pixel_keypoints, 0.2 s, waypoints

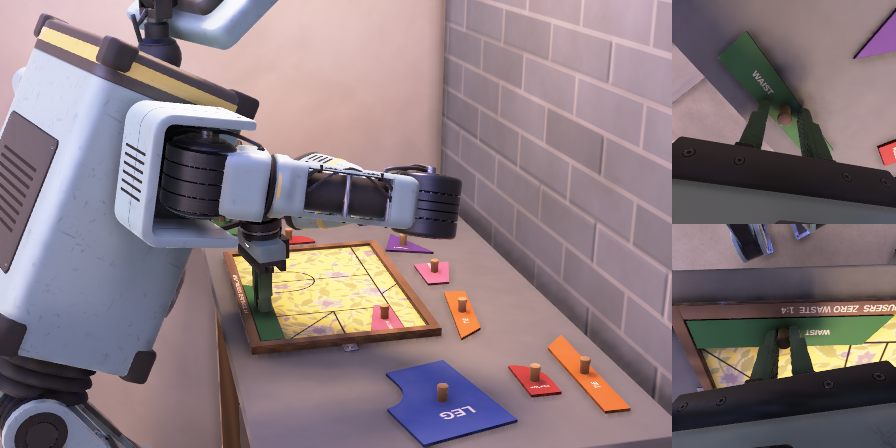R -125 133 1649, 0 94 33, -41 -30 86, 14. L -251 -24 2134, 1 95 32, 84 17 -52, 34. Base. Camera 696, 0 -95 -33

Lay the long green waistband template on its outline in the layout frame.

R424517500428619503423613496 L383404500 B500500500
